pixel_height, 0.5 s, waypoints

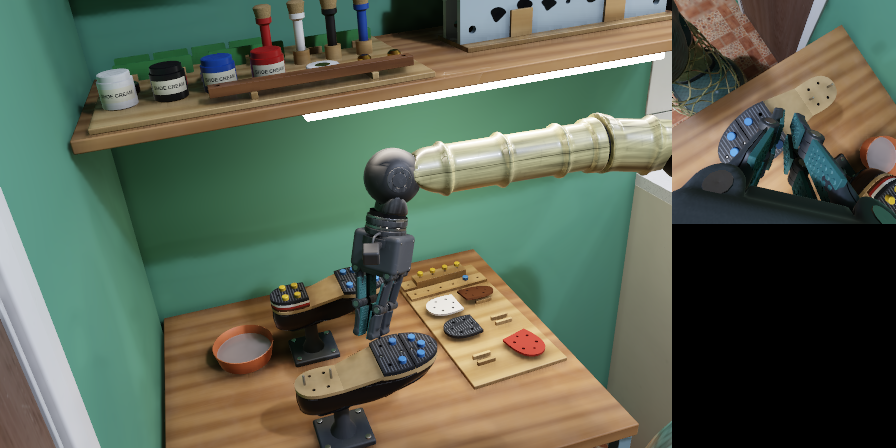R -1 591 783, -21 93 -30, -81 0 58, 11. Base. Camera 792, -5 46 88, 100 10 0

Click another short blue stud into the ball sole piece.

R372326193500500500489 B500500500
